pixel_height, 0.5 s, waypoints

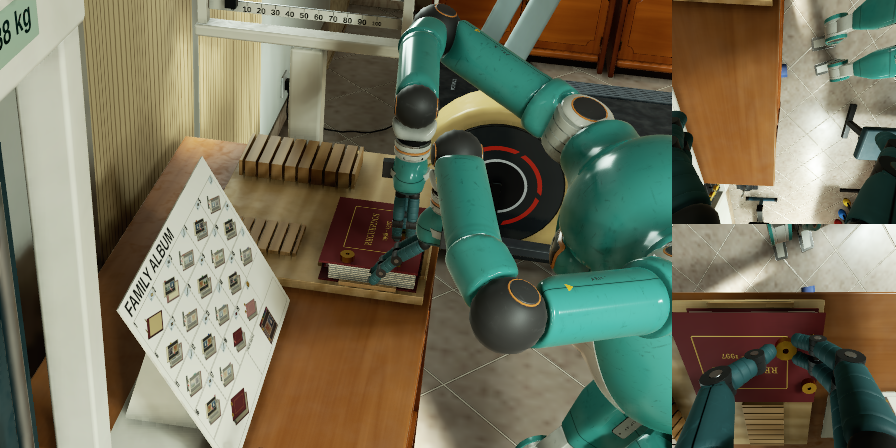R 168 996 1591, 0 100 0, -12 0 -99, 16, tips 0 -17 145, 12 16 146, -12 16 146. L 205 955 1355, -1 100 1, 99 1 -17, 126, tips 0 100 127, 12 -101 130, -12 -100 130. Base. Camera 1104, 3 53 85, 100 -5 0

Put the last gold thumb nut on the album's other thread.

R401249091500461500485t500509497i500493498m500492497 L438289149500500500500i500500500m500500500 B500500500
